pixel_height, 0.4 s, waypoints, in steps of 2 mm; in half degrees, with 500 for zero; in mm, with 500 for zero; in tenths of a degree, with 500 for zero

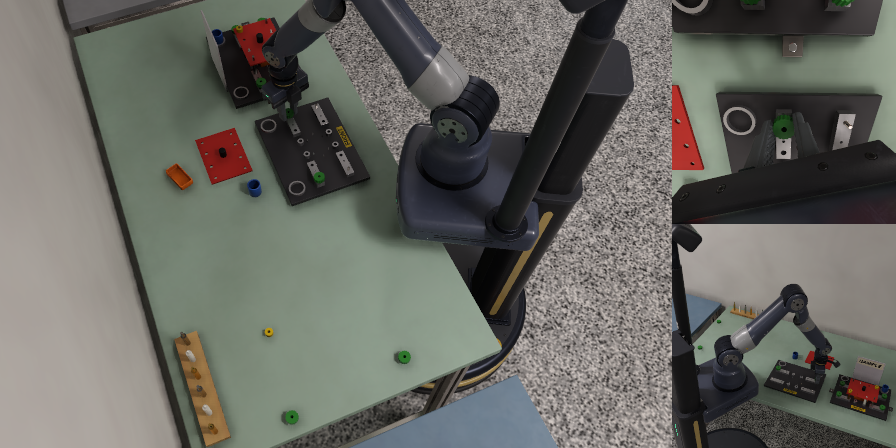R -130 1270 1061, 0 100 0, 76 0 64, 25. Base. Camera 2134, 0 87 50, 100 1 0

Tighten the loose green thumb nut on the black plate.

R287111432499603500495 B500500500
